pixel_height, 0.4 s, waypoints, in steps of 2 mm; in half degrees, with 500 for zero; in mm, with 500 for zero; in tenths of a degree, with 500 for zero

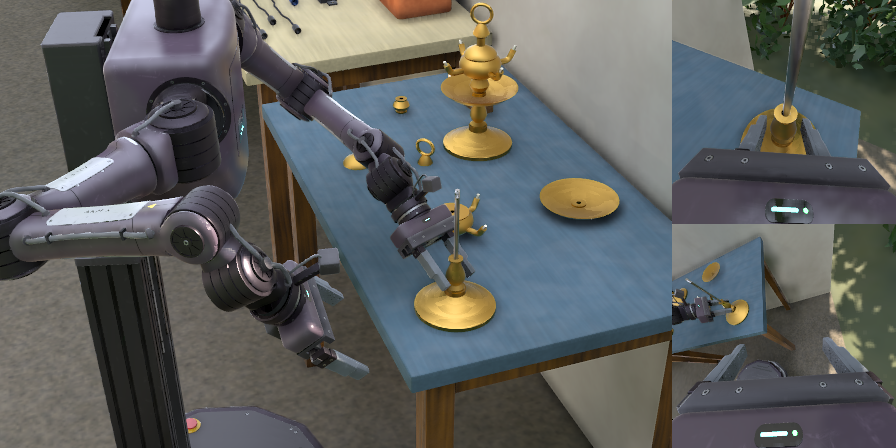R -27 846 1044, 57 73 38, 26 28 -92, 110. L 160 1054 1446, 51 57 -64, -78 0 -62, 49. Base. Camera 1910, -2 54 84, 100 4 0

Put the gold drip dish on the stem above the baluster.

R344332532 L446259437500499500500 B500500500
